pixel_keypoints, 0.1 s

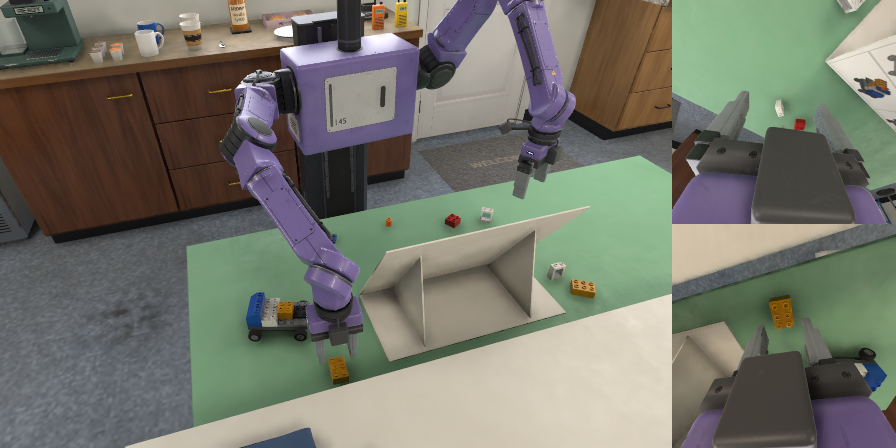R 0 247 869, 4 79 62, -98 16 -15, 50. L 483 -99 1117, 4 79 61, -72 44 -53, 94. Base. Camera 787, -3 -79 -62

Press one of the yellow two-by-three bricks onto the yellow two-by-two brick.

R498636512517691510485701511 L703375500 B500500500
